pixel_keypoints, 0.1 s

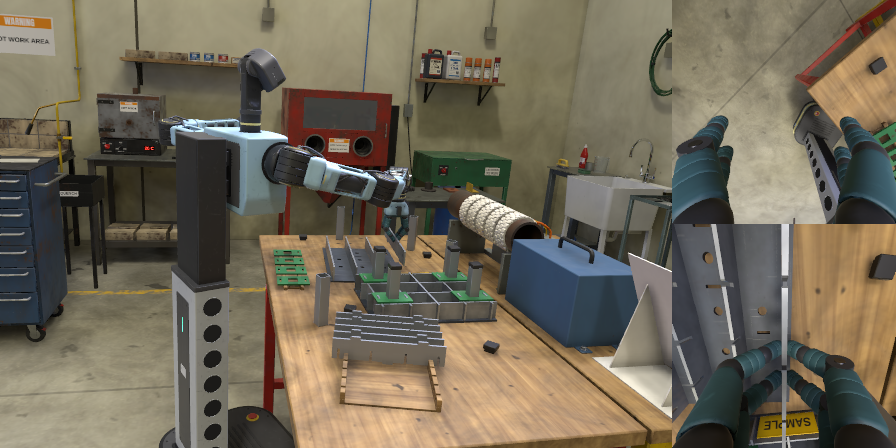R 211 47 1880, -3 97 25, 99 1 10, 0, tips 19 -7 130, 19 7 130, -19 7 130, -19 -7 130. L -377 -186 2162, -6 97 25, 85 18 -50, 112, tips 19 66 131, 19 -66 131, -19 -66 131, -19 66 131. Base. Camera 619, 6 -97 -25

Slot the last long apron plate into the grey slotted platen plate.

R558482508554531508560531508t500526483i500462470m500462471r500536471 L409388500421435500396428500 B500500500
